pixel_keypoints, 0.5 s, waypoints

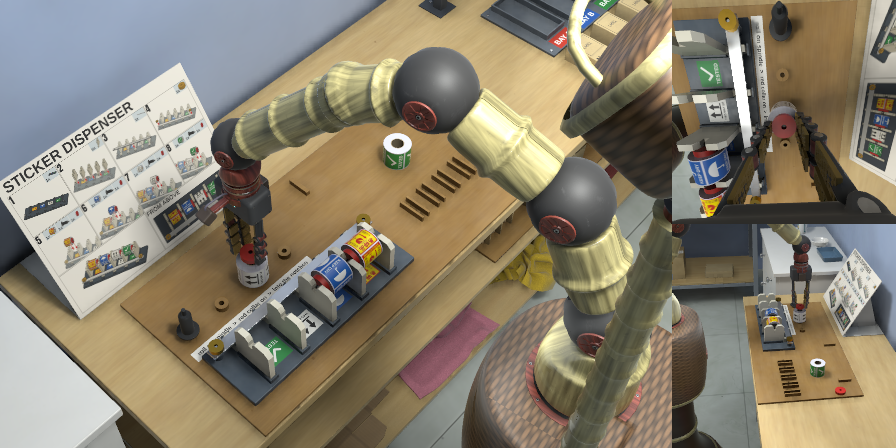R -156 43 1721, 0 61 79, -73 -53 42, 37. Base. Camera 1492, -1 -62 -79

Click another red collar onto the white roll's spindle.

R408480506423552507405529505 B500501500
